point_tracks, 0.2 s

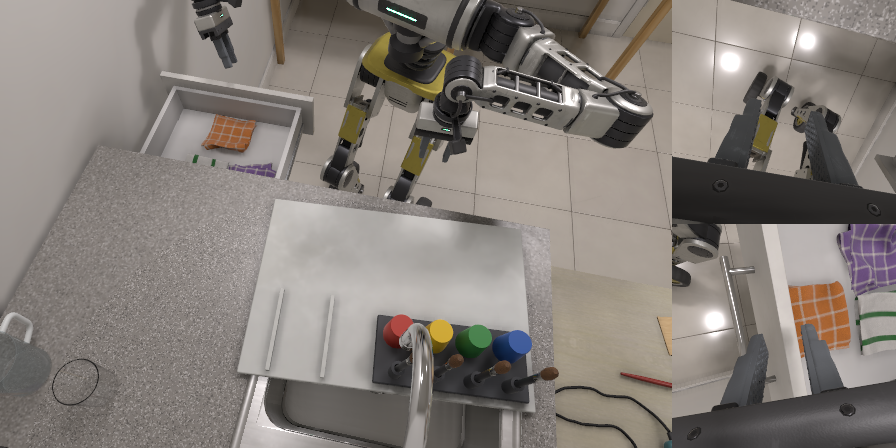R -279 -429 1144, 26 78 56, -14 61 -78, 30. L 209 -150 923, -3 46 89, -98 -19 7, 39. Base. Camera 1011, 3 -46 -89
0: (209.5, 11.5, 1.076)
1: (231.9, 56.9, 1.163)
2: (225.7, 62.8, 1.124)
10: (448.2, 114.0, 0.817)
11: (419.6, 149.9, 0.925)
12: (447.3, 155.0, 0.921)
base: (0.000, 0.000, 0.000)

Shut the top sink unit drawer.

0: (213.8, 12.2, 1.104)
1: (235.1, 57.4, 1.187)
2: (228.8, 62.3, 1.149)
10: (448.2, 113.9, 0.817)
11: (419.6, 149.9, 0.925)
12: (447.3, 155.0, 0.921)
